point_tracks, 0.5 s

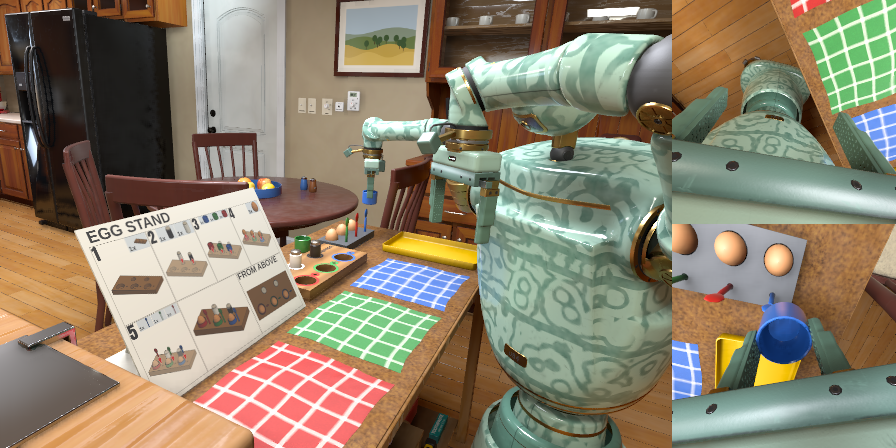R 116 -107 1517, -4 95 30, 6 -29 95, 49. L 195 1 709, -4 96 28, -37 -27 89, 110. Base. Camera 1252, 4 -96 -28
0: (371.1, 157.0, 1.482)
1: (368.9, 194.1, 1.484)
2: (368.7, 189.6, 1.550)
10: (465.3, 148.5, 0.676)
11: (433.4, 213.5, 0.767)
12: (483.3, 235.5, 0.651)
base: (0.000, 0.000, 0.000)

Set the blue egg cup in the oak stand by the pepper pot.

0: (363.1, 161.7, 1.380)
1: (362.5, 201.6, 1.382)
2: (359.5, 196.6, 1.446)
10: (465.4, 148.6, 0.676)
11: (433.4, 213.5, 0.767)
12: (483.3, 235.7, 0.651)
